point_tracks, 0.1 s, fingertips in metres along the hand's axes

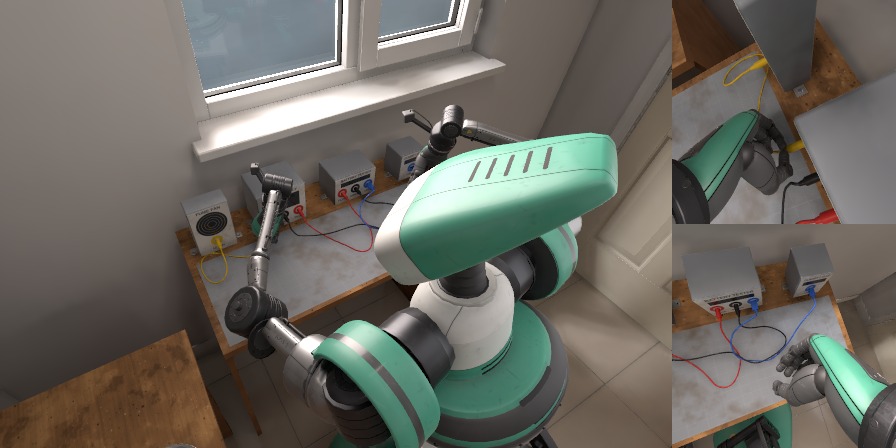R 208 -99 1087, -37 88 30, 20 -24 95, 13, tips 15 33 124, 21 61 125, 4 61 125, -13 61 121, -28 63 109. L -176 20 1151, 27 28 92, 75 -66 -2, 0, tips 17 -38 106, 19 -53 108, 7 -45 63, -10 -43 56, -22 -42 51. Base. Camera 1648, 2 -69 -73
0: (430.0, 145.8, 1.052)
1: (410.8, 187.9, 1.071)
2: (411.0, 186.1, 1.103)
3 thumb: (0.015, 0.033, 0.124)
4 index: (0.021, 0.061, 0.125)
5 middle: (0.004, 0.061, 0.125)
6 ring: (-0.013, 0.061, 0.121)
7 little: (-0.028, 0.063, 0.109)
10: (255.3, 217.9, 1.040)
11: (276.8, 227.7, 1.151)
12: (271.6, 232.3, 1.151)
13 thumb: (0.017, -0.038, 0.106)
14 index: (0.019, -0.053, 0.108)
15 middle: (0.007, -0.045, 0.063)
16 ring: (-0.010, -0.043, 0.056)
17 little: (-0.022, -0.042, 0.051)
base: (0.000, 0.000, 0.000)

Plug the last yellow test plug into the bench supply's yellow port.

0: (429.9, 145.7, 1.052)
1: (410.7, 187.8, 1.072)
2: (410.9, 186.0, 1.103)
3 thumb: (0.014, 0.033, 0.124)
6 ring: (-0.013, 0.062, 0.121)
7 little: (-0.028, 0.064, 0.109)
10: (254.9, 217.3, 1.041)
11: (276.4, 227.1, 1.152)
12: (271.2, 231.7, 1.152)
13 thumb: (0.019, -0.049, 0.100)
14 index: (0.021, -0.042, 0.101)
17 little: (-0.021, -0.042, 0.051)
